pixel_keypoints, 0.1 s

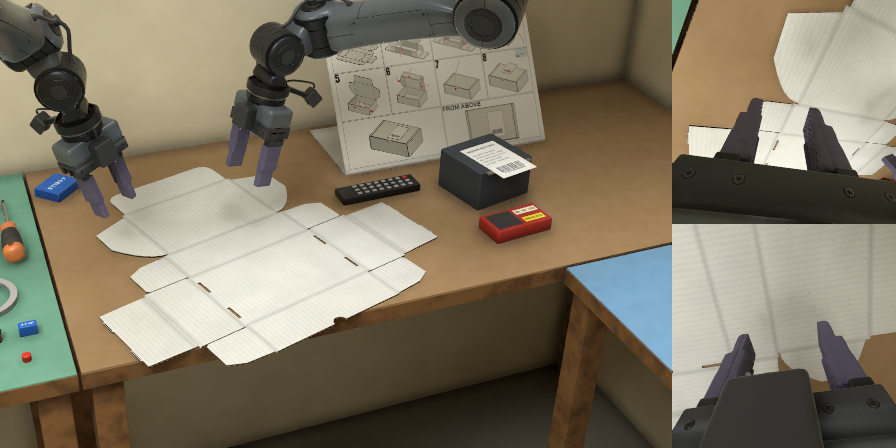R -143 -91 1701, -25 88 41, -65 -46 60, 66. L -343 -38 1589, 24 79 56, 65 -56 51, 43. Base. Camera 917, 2 -85 -53

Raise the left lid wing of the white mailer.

R403337515408452515379421516 L258378526291463525257489525 B500500500
